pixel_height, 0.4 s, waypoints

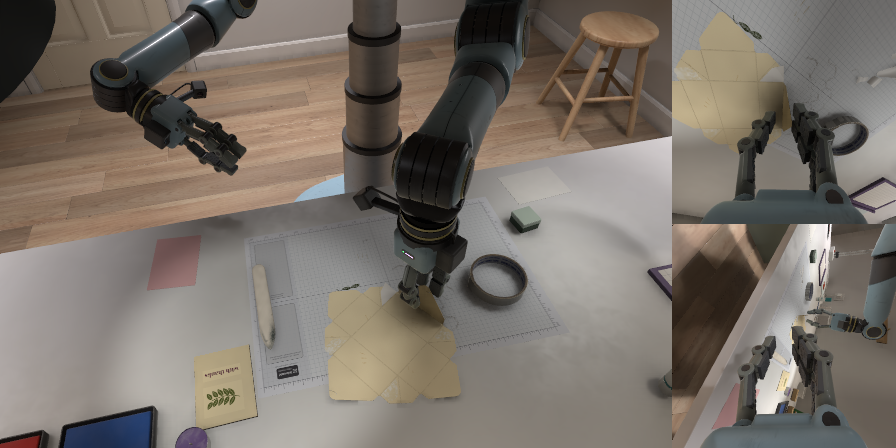R -189 487 604, 82 43 -37, 39 -90 -18, 23. L 98 541 374, 5 100 4, 69 -6 72, 24. Camera 580, -3 73 68, 100 4 0

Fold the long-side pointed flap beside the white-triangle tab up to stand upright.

R233162093501500501517 L422278070500500500516
